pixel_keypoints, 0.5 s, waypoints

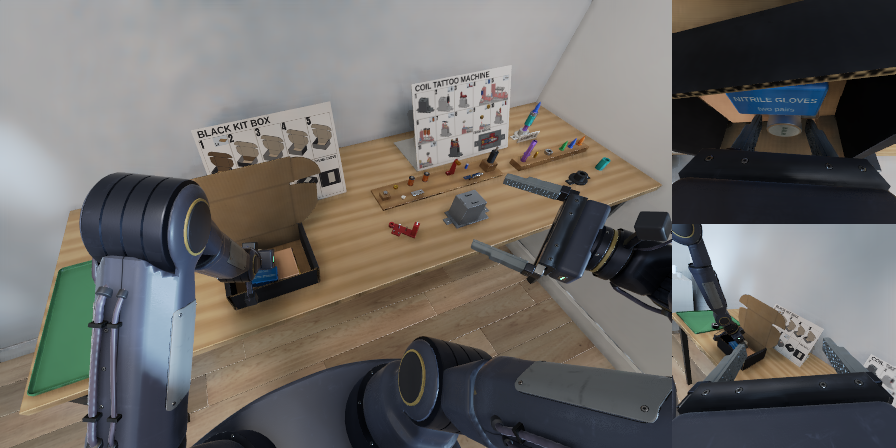R 248 -17 452, -80 -39 46, 51 -85 16, 110. L -216 94 821, -6 4 100, -100 7 -6, 62. Base. Camera 746, 0 -62 -78

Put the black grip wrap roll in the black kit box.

R751532499641536499676431499 L401529431395535440433526442 B500500500
